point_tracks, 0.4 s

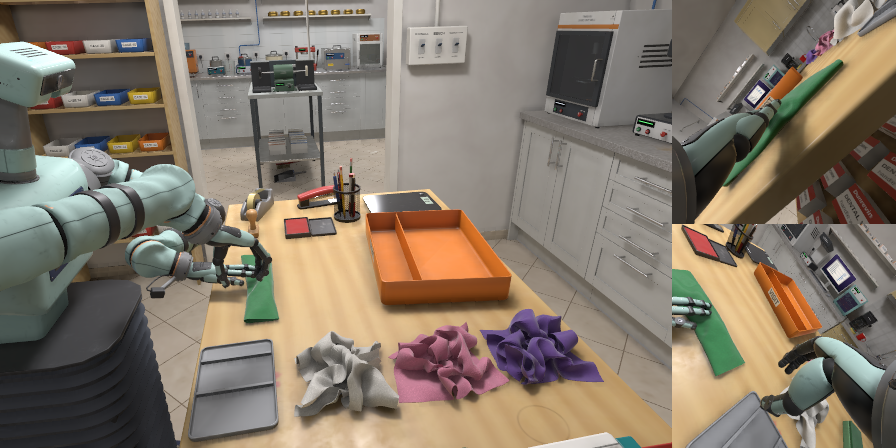R -164 93 766, 3 91 42, 89 -22 41, 44, tips 13 11 104, 18 68 106, 3 68 105. L -236 165 998, 45 78 44, -88 48 4, 25, tips 48 -86 62, 22 -120 82, 3 -128 86. Base. Camera 1448, -3 -91 -41
0: (232.5, 212.9, 0.716)
1: (222.9, 280.9, 0.753)
2: (258.6, 271.2, 0.779)
3: (0.013, 0.011, 0.104)
4: (0.018, 0.068, 0.106)
5: (0.003, 0.068, 0.105)
10: (200.9, 256.1, 0.945)
11: (222.9, 300.0, 0.999)
12: (240.2, 290.5, 0.997)
13: (0.048, -0.086, 0.062)
14: (0.022, -0.120, 0.082)
15: (0.003, -0.128, 0.086)
base: (0.000, 0.000, 0.000)

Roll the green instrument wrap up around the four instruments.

0: (232.4, 212.9, 0.716)
1: (222.7, 280.9, 0.753)
2: (258.7, 271.2, 0.779)
5: (0.004, 0.068, 0.106)
10: (202.2, 257.3, 0.946)
11: (223.6, 301.3, 1.000)
12: (240.6, 292.2, 0.999)
13: (0.048, -0.087, 0.063)
14: (0.022, -0.120, 0.081)
